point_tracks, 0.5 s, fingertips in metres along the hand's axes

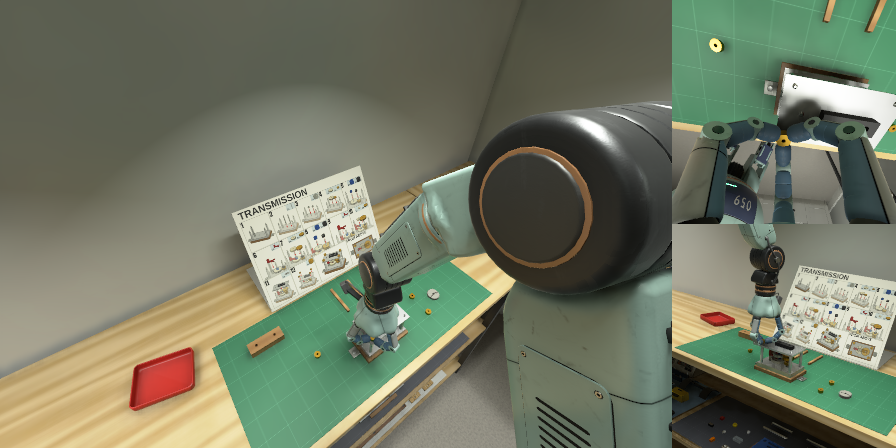R 84 267 668, 0 75 66, 96 -18 21, 10, tips 0 -13 132, 11 6 131, -12 6 132. Base. Camera 724, 0 -75 -66
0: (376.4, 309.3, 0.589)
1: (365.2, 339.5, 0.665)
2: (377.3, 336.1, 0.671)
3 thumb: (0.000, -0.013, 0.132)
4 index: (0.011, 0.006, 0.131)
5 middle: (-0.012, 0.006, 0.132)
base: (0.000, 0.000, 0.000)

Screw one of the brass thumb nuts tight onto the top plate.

0: (376.6, 309.4, 0.589)
1: (365.6, 333.8, 0.676)
2: (377.5, 342.2, 0.661)
3 thumb: (0.000, -0.015, 0.132)
4 index: (0.013, 0.008, 0.132)
5 middle: (-0.014, 0.007, 0.132)
